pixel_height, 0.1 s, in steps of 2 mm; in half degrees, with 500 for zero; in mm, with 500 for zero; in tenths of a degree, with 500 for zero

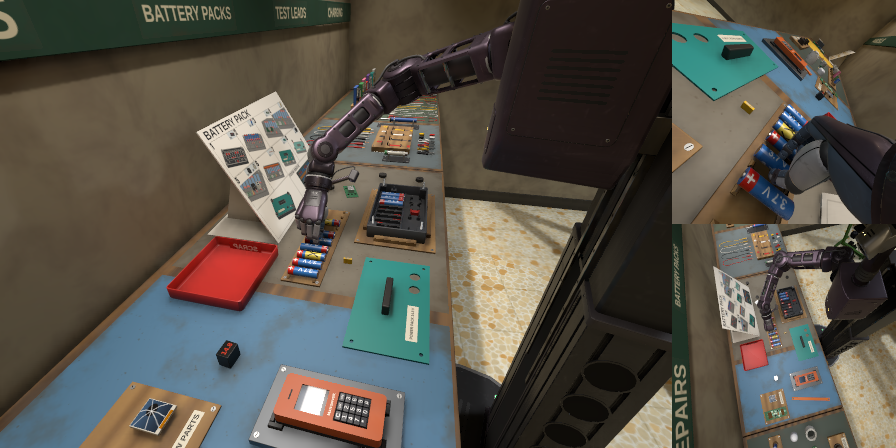R -47 445 622, -1 100 0, -25 0 -97, 6, tips 13 26 104, 13 51 104, 6 37 59, -8 34 53, -17 33 48. Base. Camera 1266, -1 54 84, 100 1 0

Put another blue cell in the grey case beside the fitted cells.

R319229423500500499494t501516495i502486495m500500498r500500498l500500498 B500500500
